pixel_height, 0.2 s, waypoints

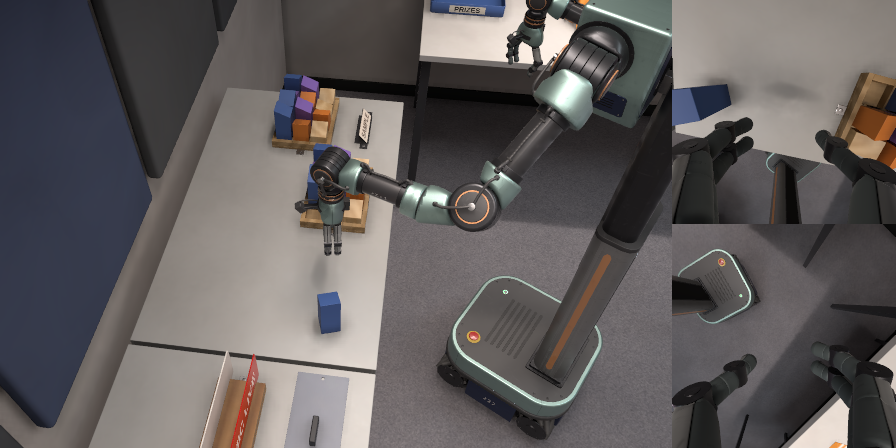R 572 1199 1637, 0 100 0, -49 0 87, 59, tips 0 -39 145, 12 37 147, -12 38 147. L -12 1207 968, 0 100 0, -5 0 100, 68, tips 0 44 146, 12 -42 147, -12 -42 147. Base. Camera 1365, 0 77 64, 100 0 0

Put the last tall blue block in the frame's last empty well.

R521064167500500500501t500500500i500500500m500500500 L330254156500495500501t500500500i500500500m500500500 B500500500
